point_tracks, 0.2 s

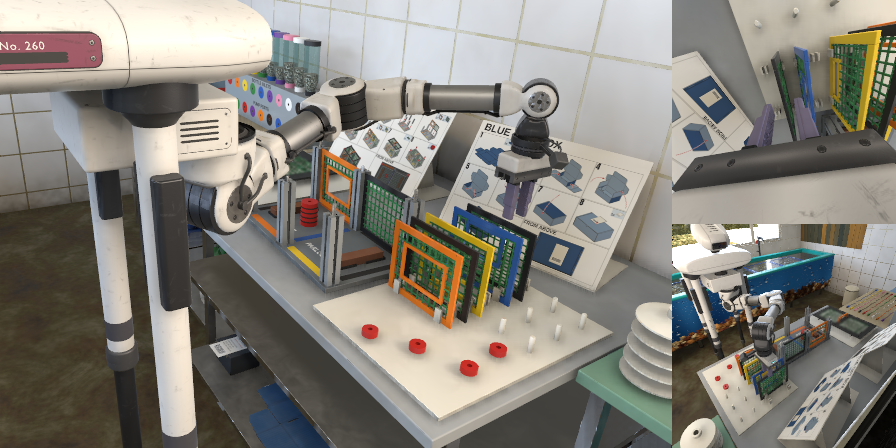R 354 -25 1147, -7 91 41, -83 17 -53, 29. Base. Camera 1405, 6 -91 -41
0: (526.7, 151.9, 1.098)
1: (522.4, 208.3, 1.160)
2: (505.8, 212.3, 1.134)
base: (0.000, 0.000, 0.000)

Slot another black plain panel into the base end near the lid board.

0: (526.2, 151.9, 1.098)
1: (521.9, 208.2, 1.160)
2: (505.3, 212.3, 1.134)
